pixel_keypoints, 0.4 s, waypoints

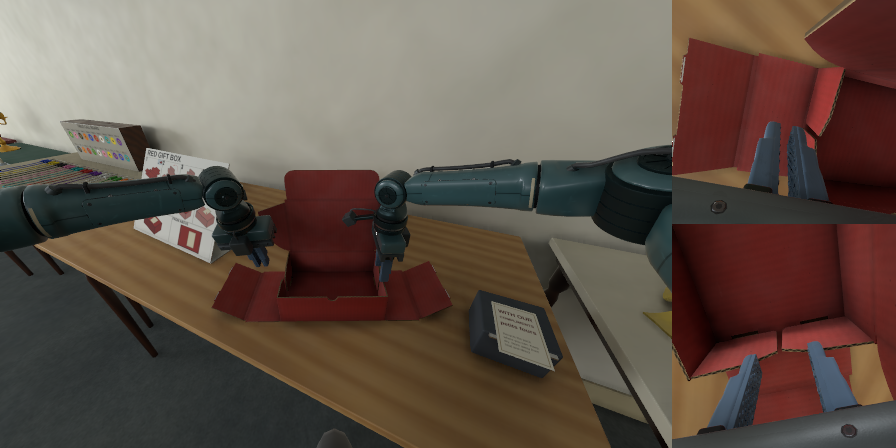R 111 108 546, -1 84 55, -3 -55 84, 41. L -175 86 532, 10 70 70, 99 -9 -5, 9. Base. Camera 1243, 0 -85 -53

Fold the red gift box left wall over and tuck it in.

R551511507548587498542557509 L346509569386563514379567518 B500500500
